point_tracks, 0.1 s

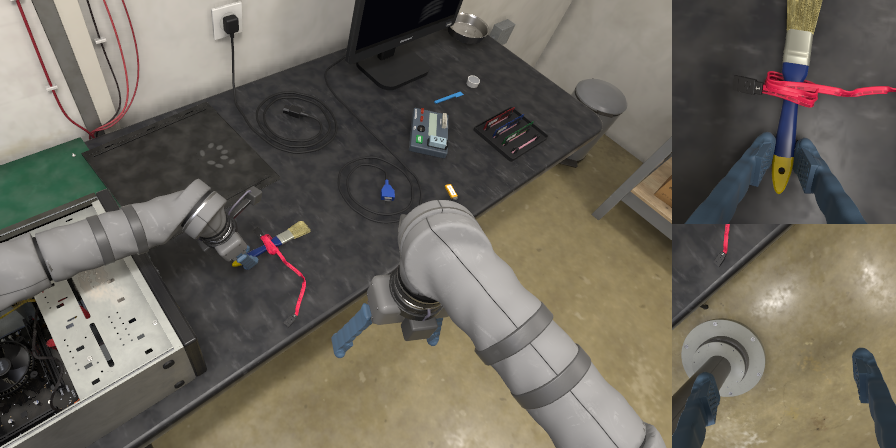R 72 165 651, -13 56 82, 98 -6 21, 124. L -194 70 976, 14 38 91, 60 70 -38, 18. Camera 879, 13 -56 -82
0: (407.4, 302.7, 0.553)
1: (336.3, 343.6, 0.636)
2: (431.9, 331.9, 0.666)
10: (224.4, 235.8, 0.866)
11: (249.5, 262.0, 0.968)
12: (240.2, 249.1, 0.983)

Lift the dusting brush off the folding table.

0: (407.3, 302.7, 0.553)
1: (336.2, 343.6, 0.636)
2: (431.9, 331.9, 0.666)
10: (224.2, 235.7, 0.866)
11: (247.2, 258.8, 0.971)
12: (242.2, 251.9, 0.979)
